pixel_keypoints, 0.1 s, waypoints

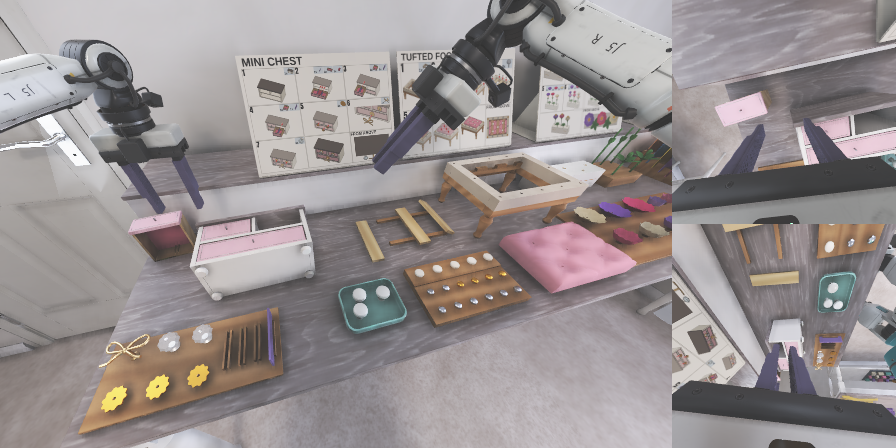R 88 -120 435, -56 60 57, -1 68 -73, 17. L -356 -45 509, 1 75 66, 98 -14 14, 72. Base. Head 0 42. Camera 489, 0 -74 -67

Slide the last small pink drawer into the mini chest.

R594324502544400501546414501 L297393510344474474314461546 B500500500 E499499
